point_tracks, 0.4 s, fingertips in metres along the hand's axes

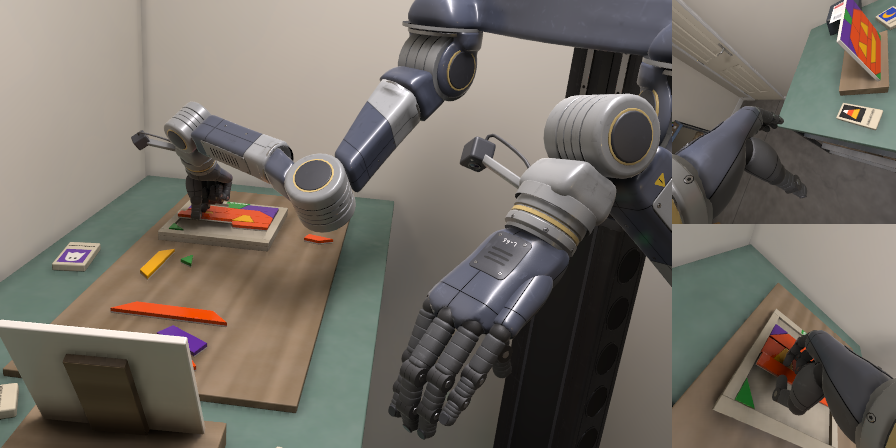R -265 -13 1360, -6 93 35, 12 -34 93, 7, tips 17 31 107, 18 62 108, 7 45 63, -10 43 56, -22 42 51. L 100 135 575, -7 93 35, 80 -16 58, 96, tips 15 12 123, 21 -106 124, 4 -106 125, -13 -107 122, -28 -104 102. Base. Camera 517, 7 -94 -35
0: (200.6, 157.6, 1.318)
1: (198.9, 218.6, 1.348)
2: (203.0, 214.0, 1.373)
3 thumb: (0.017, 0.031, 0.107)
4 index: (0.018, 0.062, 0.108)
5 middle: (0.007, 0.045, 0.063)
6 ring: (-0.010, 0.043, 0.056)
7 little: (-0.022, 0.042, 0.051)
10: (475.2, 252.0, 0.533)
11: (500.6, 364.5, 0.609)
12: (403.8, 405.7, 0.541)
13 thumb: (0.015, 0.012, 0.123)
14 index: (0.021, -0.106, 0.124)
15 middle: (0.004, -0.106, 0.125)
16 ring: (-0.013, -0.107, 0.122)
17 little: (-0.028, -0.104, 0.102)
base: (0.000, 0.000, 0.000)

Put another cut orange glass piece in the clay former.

0: (201.2, 161.0, 1.325)
1: (200.0, 221.0, 1.358)
2: (203.0, 217.6, 1.376)
3 thumb: (0.018, 0.036, 0.103)
4 index: (0.019, 0.055, 0.105)
10: (475.4, 252.1, 0.533)
11: (500.6, 364.6, 0.609)
12: (403.9, 405.7, 0.541)
